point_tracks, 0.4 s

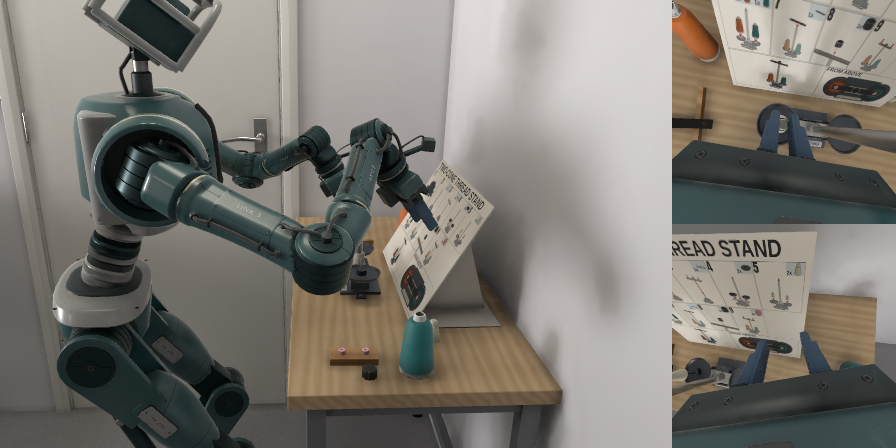R 174 -10 1130, 53 69 48, 38 31 -87, 44. L 57 -27 1406, 52 81 28, -1 33 -94, 13. Base. Camera 594, 1 -94 -33
0: (393.4, 173.7, 1.073)
1: (414.4, 213.3, 1.159)
2: (431.2, 223.1, 1.102)
10: (332.6, 171.7, 1.373)
11: (358.0, 214.2, 1.390)
12: (357.7, 210.0, 1.422)
base: (0.000, 0.000, 0.000)

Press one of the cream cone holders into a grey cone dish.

0: (393.3, 173.7, 1.073)
1: (414.4, 213.3, 1.159)
2: (431.1, 223.1, 1.102)
10: (332.4, 180.5, 1.382)
11: (357.4, 221.9, 1.405)
12: (357.2, 219.3, 1.424)
